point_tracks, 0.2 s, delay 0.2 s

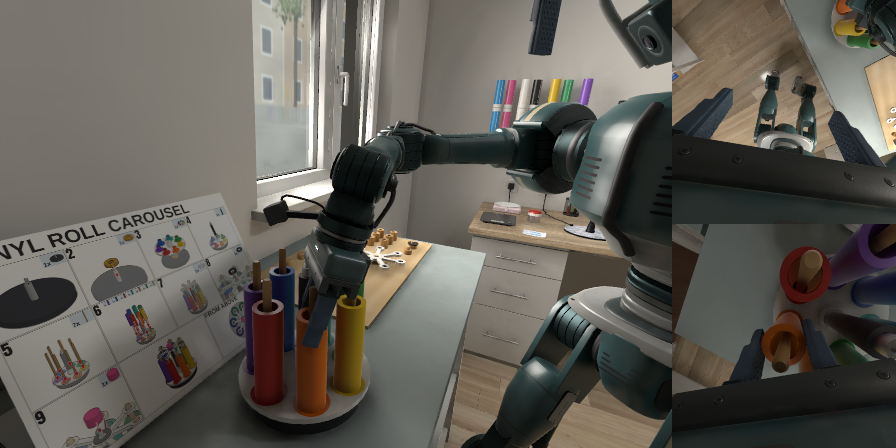R -35 134 465, -32 93 20, -24 -28 93, 42. L 213 -155 278, -4 96 29, -32 -28 90, 110. Base. Camera 426, 4 -96 -29
0: (337.5, 241.3, 0.441)
1: (312.3, 338.6, 0.436)
2: (304.5, 312.7, 0.493)
10: (650.5, -168.5, 0.244)
11: (536.8, 40.8, 0.337)
12: (711.4, 2.7, 0.219)
base: (0.000, 0.000, 0.000)

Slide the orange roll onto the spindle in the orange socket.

0: (337.4, 242.1, 0.441)
1: (313.0, 341.7, 0.432)
2: (303.9, 311.5, 0.498)
10: (650.3, -168.5, 0.244)
11: (536.7, 40.9, 0.337)
12: (711.2, 2.8, 0.219)
